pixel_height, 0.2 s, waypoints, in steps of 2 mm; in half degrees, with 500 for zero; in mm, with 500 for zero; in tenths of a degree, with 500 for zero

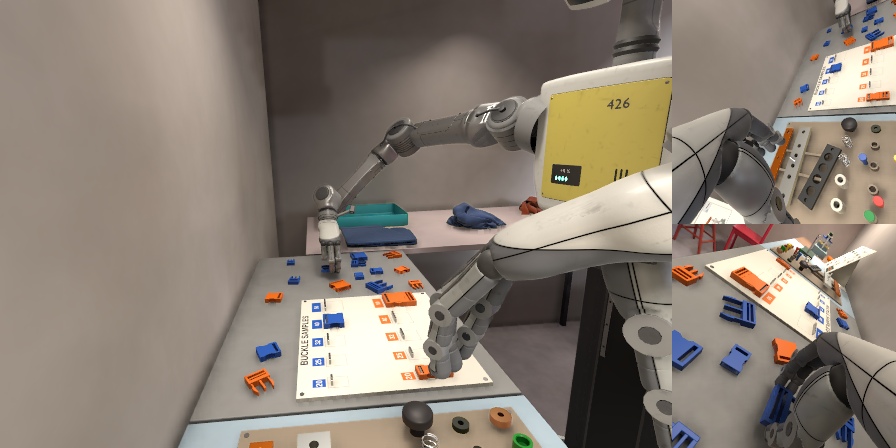R -19 393 1058, 0 100 0, 2 0 -100, 41, tips 14 20 134, 25 78 135, 7 78 135, -11 44 67. L 133 158 196, 0 100 0, 74 0 -67, 104, tips 9 10 133, 25 -112 135, 6 -113 135, -11 -113 131. Base. Camera 1224, -1 23 97, 100 4 0

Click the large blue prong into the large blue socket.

R335260427500499500486t505547483i498476493m499477491r500500497 L550380533500500500500 B500500500
